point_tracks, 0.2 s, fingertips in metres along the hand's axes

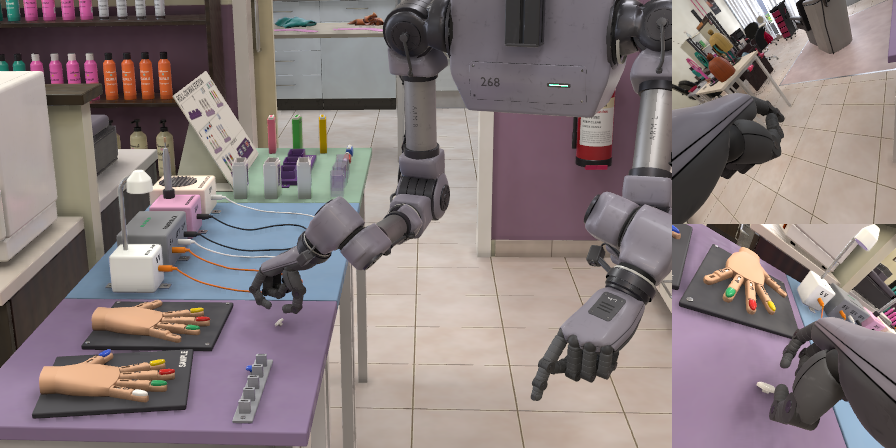R -108 160 1881, -7 94 32, -84 -23 49, 11, tips 16 28 109, 22 64 109, 5 44 74, -11 40 66, -27 37 59. L 314 214 1342, -10 95 31, 76 -13 64, 0, tips 27 -83 88, 26 -110 121, 5 -41 64, -11 -37 59, -27 -37 55. Base. Camera 739, -2 -95 -30
0: (280.1, 249.0, 1.842)
1: (283.6, 312.0, 1.873)
2: (270.1, 307.5, 1.888)
3 thumb: (0.016, 0.028, 0.109)
4 index: (0.022, 0.064, 0.109)
5 middle: (0.005, 0.044, 0.074)
6 ring: (-0.011, 0.040, 0.066)
7 little: (-0.027, 0.037, 0.059)
10: (589.2, 301.6, 1.305)
11: (577.6, 383.6, 1.349)
12: (568.4, 387.1, 1.336)
13 thumb: (0.027, -0.083, 0.088)
14 index: (0.026, -0.110, 0.121)
15 middle: (0.005, -0.041, 0.064)
16 ring: (-0.011, -0.037, 0.059)
17 little: (-0.027, -0.037, 0.055)
base: (0.000, 0.000, 0.000)

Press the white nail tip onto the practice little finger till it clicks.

0: (279.9, 251.1, 1.841)
1: (275.5, 312.8, 1.878)
2: (262.6, 306.2, 1.892)
3 thumb: (0.016, 0.028, 0.108)
4 index: (0.022, 0.064, 0.110)
7 little: (-0.027, 0.037, 0.060)
10: (589.2, 301.2, 1.305)
11: (577.6, 383.2, 1.349)
12: (568.4, 386.7, 1.336)
14 index: (0.027, -0.111, 0.121)
15 middle: (0.005, -0.040, 0.064)
16 ring: (-0.011, -0.038, 0.059)
